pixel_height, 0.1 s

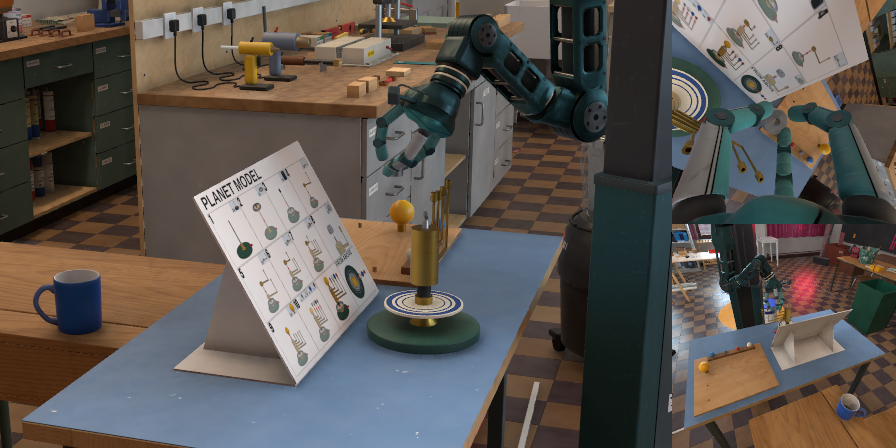R 89 393 1798, -55 78 28, 4 -31 95, 25, tips 0 -24 152, 12 7 149, -21 12 153. Base. Camera 647, 0 27 96, 100 0 0

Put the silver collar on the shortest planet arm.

R400162260500482499485t500507498i500500500m510495496 B500500500
